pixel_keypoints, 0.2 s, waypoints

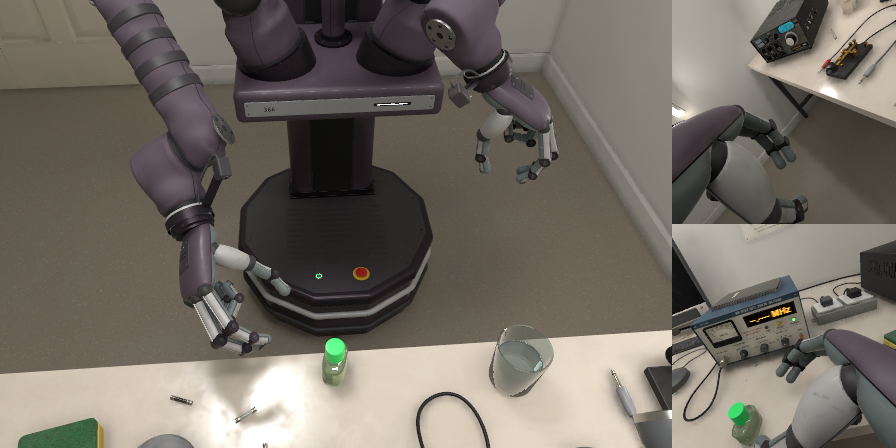R -88 119 719, 76 59 27, -29 69 -67, 70, tips 15 0 139, 24 84 141, 6 85 140, -9 32 70, -22 32 62. L 257 -84 821, 0 68 74, -97 -18 17, 38, tips 15 -15 140, 24 -69 141, 6 -69 141, -9 -32 70, -22 -32 62. Camera 716, 0 -68 -74

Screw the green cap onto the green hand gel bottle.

R357551496444588497419668496t500500500i500500500m500500500r500500500l500500500 L686318500649413499684421500t500500500i500500500m500500500r500500500l500500500
